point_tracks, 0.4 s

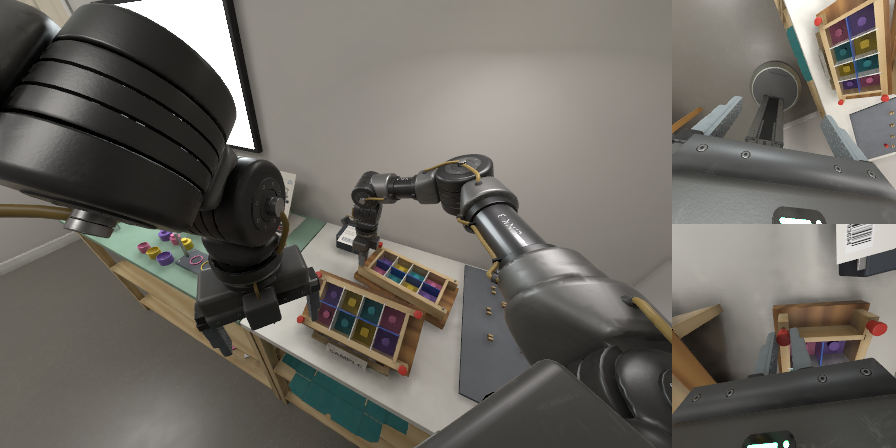R 96 127 796, 0 80 60, 47 -53 71, 18. L -90 145 315, 0 80 60, 91 -24 32, 110. Base. Camera 1545, 0 -80 -60
0: (364.7, 232.5, 0.724)
1: (360.1, 262.2, 0.783)
2: (364.2, 255.2, 0.810)
10: (252.0, 268.2, 0.243)
11: (314.7, 308.8, 0.336)
12: (221.2, 345.3, 0.294)
base: (0.000, 0.000, 0.000)

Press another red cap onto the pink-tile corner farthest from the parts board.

0: (364.5, 234.9, 0.729)
1: (360.9, 262.5, 0.794)
2: (363.0, 258.8, 0.809)
10: (251.7, 268.1, 0.243)
11: (314.4, 308.8, 0.336)
12: (221.0, 345.2, 0.294)
